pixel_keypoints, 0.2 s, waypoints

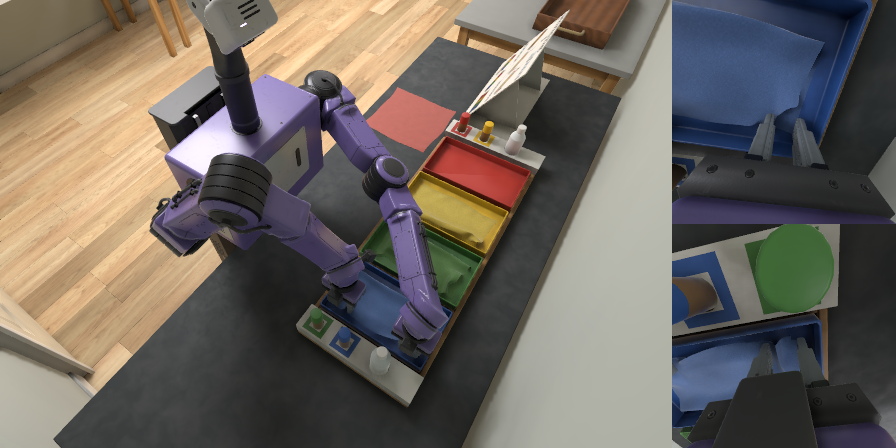R 21 200 1023, 3 56 83, -82 -46 34, 36. L 178 294 958, 3 56 83, 82 46 -34, 28. Base. Camera 1800, -3 -56 -83

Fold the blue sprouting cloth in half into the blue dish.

R506579486516619488498602488 L581652485585687485564668488 B500500500
